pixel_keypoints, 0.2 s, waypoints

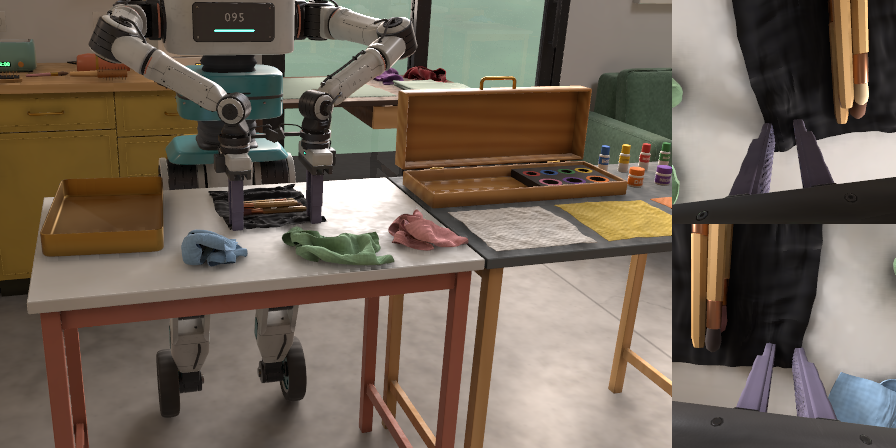R -224 -3 1734, -3 94 34, 29 34 -90, 21. L -51 -19 1792, -3 94 34, -28 -34 90, 24. Base. Camera 618, 3 -94 -35

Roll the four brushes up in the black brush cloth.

R398421502399494499401500506 L478413502476484499479490506 B500500500
